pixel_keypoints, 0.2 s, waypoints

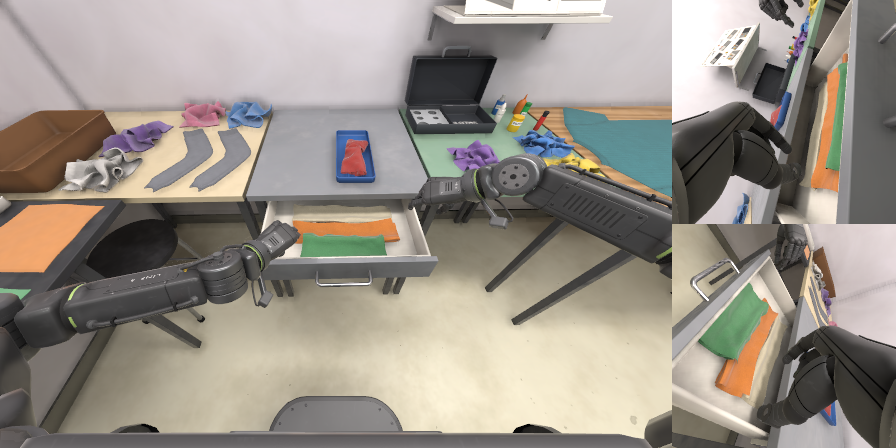R 218 -36 579, -1 30 95, -99 -15 4, 38, tips 13 5 104, 13 73 105, 5 37 62, -9 34 55, -18 33 50. L -112 42 583, 0 5 100, -73 68 -4, 6, tips 13 -25 104, 13 -52 106, 6 -36 63, -8 -34 56, -18 -33 50. Base. Head 0 49. Camera 1268, 0 -66 -75

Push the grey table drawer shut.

R634437432619479443592467449t500495500i500505500m500500499r500500499l500500500 L440568455450549466456541461t500496500i501506500m500500500r500500500l500500500
